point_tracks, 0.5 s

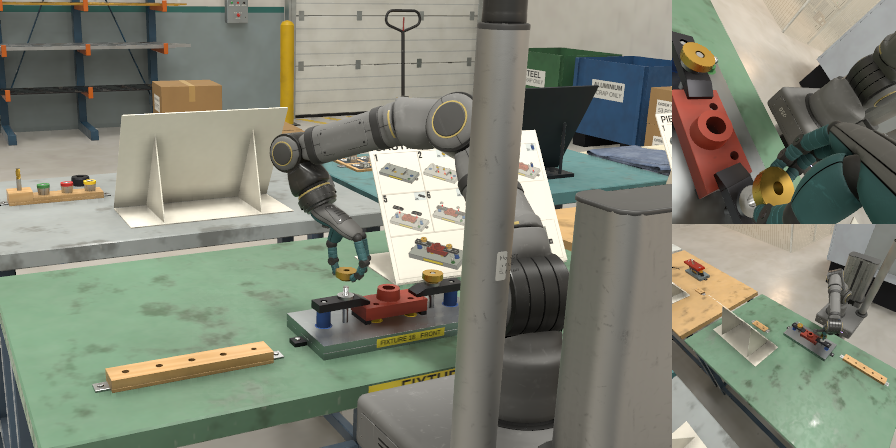R 17 79 1405, -2 96 28, 78 19 -60, 28, tips 13 19 104, 20 60 105, 5 60 105. Base. Camera 578, 2 -96 -28
0: (347.1, 200.4, 1.371)
1: (334.0, 267.2, 1.419)
2: (356.9, 273.7, 1.390)
3: (0.013, 0.019, 0.104)
4: (0.020, 0.060, 0.105)
5: (0.005, 0.060, 0.105)
base: (0.000, 0.000, 0.000)

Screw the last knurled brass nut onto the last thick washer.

0: (346.1, 204.1, 1.371)
1: (336.2, 271.8, 1.414)
2: (352.3, 276.3, 1.394)
3: (0.015, 0.038, 0.099)
4: (0.019, 0.050, 0.103)
5: (0.005, 0.050, 0.102)
